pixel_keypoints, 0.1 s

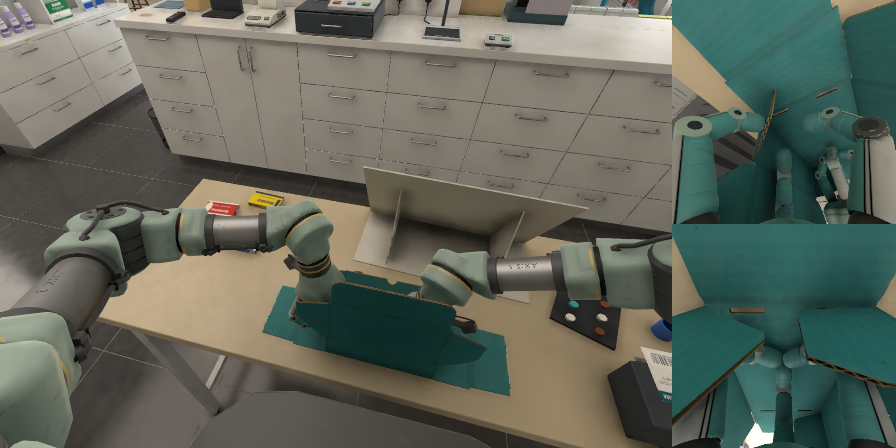R 145 243 699, -17 66 73, -69 45 -57, 5, tips 0 -11 128, 7 4 128, -11 6 131. L -12 199 673, 17 81 56, 28 -58 76, 45, tips 0 30 133, 27 -15 133, -26 -15 133. Base. Camera 669, 0 -70 -71

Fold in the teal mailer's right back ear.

R586632507570664508561679501t500496505i505503505m498501502 L495582489509626489497660502t500500501i498501498m500500500 B500500500
